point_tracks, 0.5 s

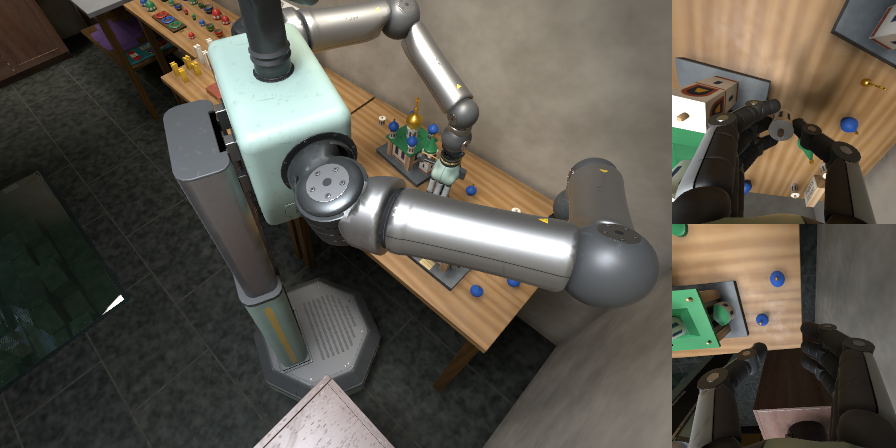R 471 98 915, 5 56 83, 67 59 -44, 39, tips 0 -29 145, 23 27 147, 0 28 147, -23 28 146. L 332 -99 1190, 6 55 83, 59 -69 42, 20, tips 0 17 144, 23 -13 145, 0 -20 147, -23 -13 145. Base. Camera 1865, -5 -56 -82
0: (550.3, 237.2, 0.815)
1: (518.8, 255.7, 0.928)
2: (540.7, 271.2, 0.902)
3: (0.000, -0.029, 0.145)
4: (0.023, 0.027, 0.147)
5: (0.000, 0.028, 0.147)
6: (-0.023, 0.028, 0.146)
10: (447.4, 165.6, 1.091)
11: (443.2, 187.3, 1.199)
12: (437.2, 195.7, 1.182)
13: (0.000, 0.017, 0.144)
14: (0.023, -0.013, 0.145)
15: (0.000, -0.020, 0.147)
16: (-0.023, -0.013, 0.145)
base: (0.000, 0.000, 0.000)

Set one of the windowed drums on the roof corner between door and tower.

0: (550.4, 237.3, 0.815)
1: (518.8, 255.7, 0.928)
2: (540.9, 271.4, 0.902)
4: (0.023, 0.027, 0.146)
10: (438.4, 180.3, 0.993)
11: (433.9, 204.8, 1.097)
12: (428.6, 210.0, 1.088)
13: (0.000, 0.012, 0.142)
15: (0.000, -0.010, 0.144)
